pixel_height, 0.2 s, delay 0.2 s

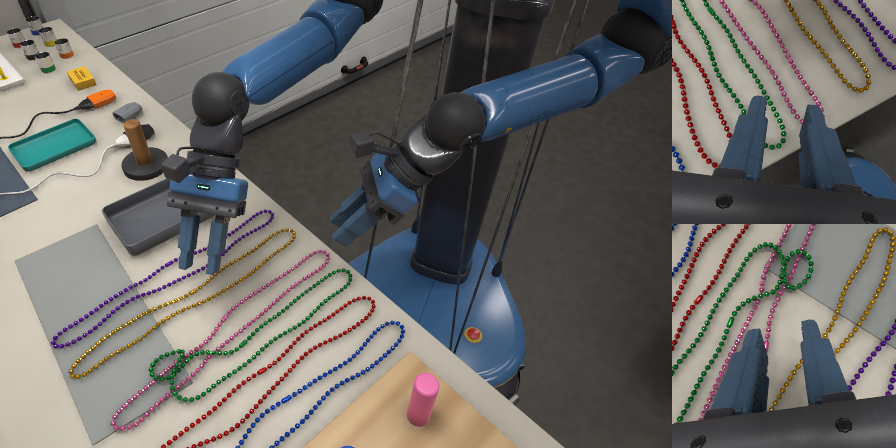R -189 553 451, -16 77 -62, -98 -7 17, 29. L 11 553 517, -64 75 -13, -9 9 99, 28. Camera 662, 0 73 69, 100 0 0

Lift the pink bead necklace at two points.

R209307056479513498500 L314231057507490518500
